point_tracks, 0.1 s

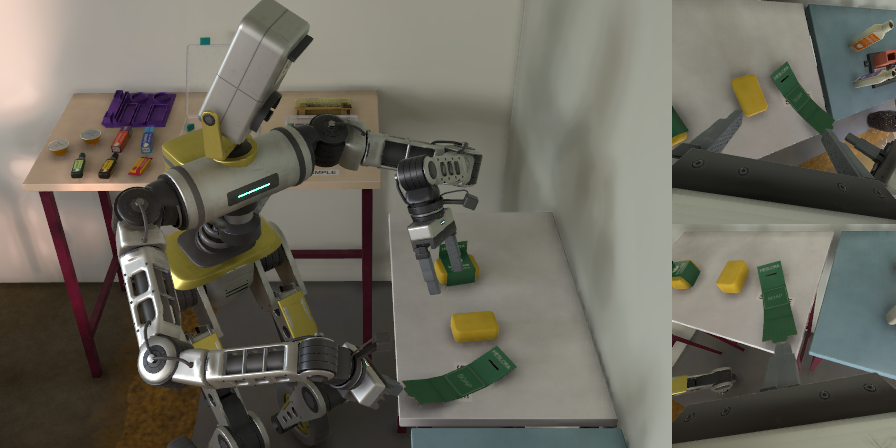R 104 294 1490, 64 36 68, 46 53 -71, 0. L 211 100 1596, 29 94 19, -47 31 -82, 110. Base. Camera 1992, -2 -80 -60
0: (351.1, 370.9, 1.408)
1: (390.3, 383.1, 1.497)
2: (396.0, 390.6, 1.483)
10: (428.3, 216.5, 1.573)
11: (432.1, 288.0, 1.542)
12: (456.8, 263.4, 1.650)
base: (0.000, 0.000, 0.000)

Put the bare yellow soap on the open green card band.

0: (351.0, 370.7, 1.408)
1: (390.3, 383.0, 1.497)
2: (395.9, 390.5, 1.483)
10: (431.1, 225.3, 1.576)
11: (442.2, 296.7, 1.555)
12: (457.7, 265.9, 1.665)
